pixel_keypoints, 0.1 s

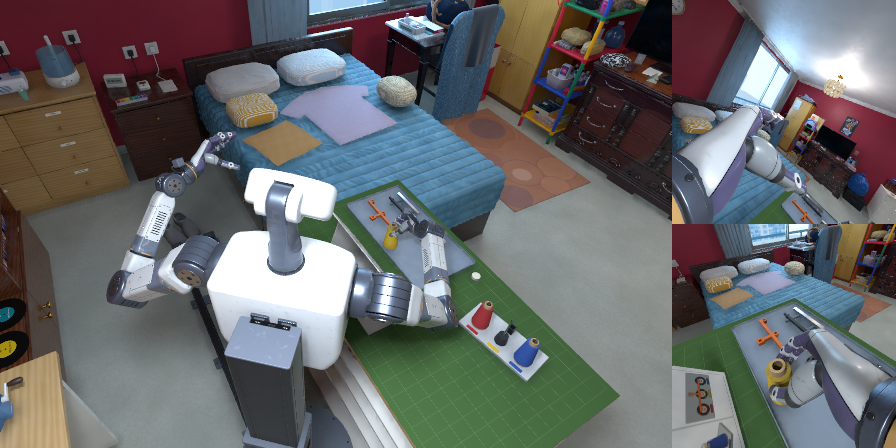R 225 18 1656, -62 37 69, 35 -66 67, 37, tips 15 17 124, 24 69 125, 6 69 125, -10 40 66, -21 39 59. L -321 -230 1358, 94 -6 33, 17 93 -32, 96, tips 15 12 123, 21 -106 124, 4 -106 125, -13 -107 122, -28 -104 102. Base. Camera 1276, 3 -70 -71

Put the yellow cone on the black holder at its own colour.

R580488498556511501559500495t502526494i498490497m499488496r500500497l500500497 L359390500 B500500500
